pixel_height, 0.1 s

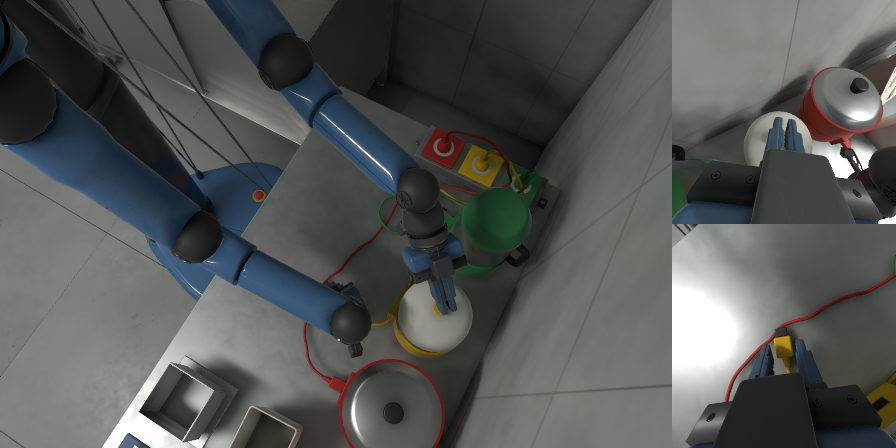R -49 1133 232, -19 89 41, 87 -4 50, 34. L 164 926 171, 27 65 -72, -94 0 -35, 7. Base. Camera 1174, -3 94 33, 100 4 0

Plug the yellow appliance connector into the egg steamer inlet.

R331294028501500501500 L445303248500500500502 B500500500
